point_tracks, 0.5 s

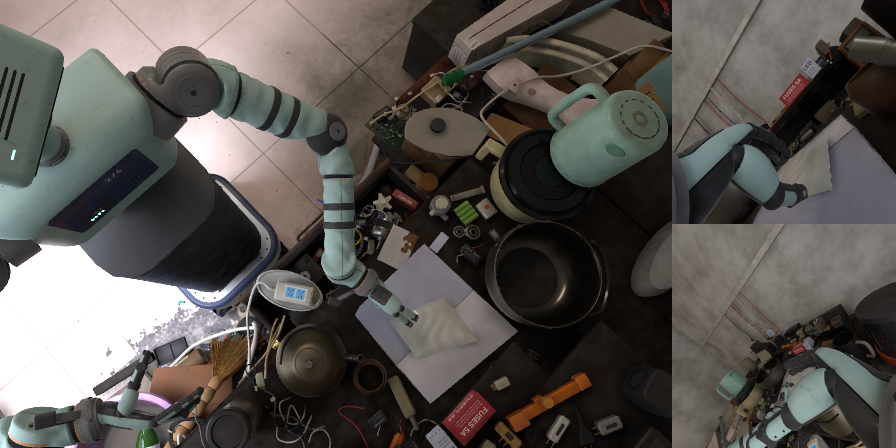R -257 237 709, 59 -77 25, 78 62 9, 81, tips 13 -10 103, 18 89 104, 3 90 105. L 156 217 1065, 52 50 69, -65 -30 70, 37, tips 12 -13 104, 19 -64 105, 2 -63 105. Camera 1135, 0 -20 -98
0: (115.9, 443.1, 0.679)
1: (144.2, 355.5, 0.704)
2: (196.3, 393.9, 0.713)
3: (0.013, -0.010, 0.103)
4: (0.018, 0.089, 0.104)
5: (0.003, 0.090, 0.105)
10: (378.4, 295.8, 0.981)
11: (392.5, 310.4, 1.085)
12: (410.8, 321.3, 1.045)
13: (0.012, -0.013, 0.104)
14: (0.019, -0.064, 0.105)
15: (0.002, -0.063, 0.105)

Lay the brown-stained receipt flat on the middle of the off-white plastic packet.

0: (115.9, 442.9, 0.679)
1: (144.2, 355.3, 0.705)
2: (196.3, 393.7, 0.713)
10: (356.8, 270.5, 0.987)
11: (371.8, 287.8, 1.094)
12: (394.3, 301.1, 1.037)
13: (0.012, -0.004, 0.105)
14: (0.018, -0.074, 0.105)
15: (0.003, -0.074, 0.105)
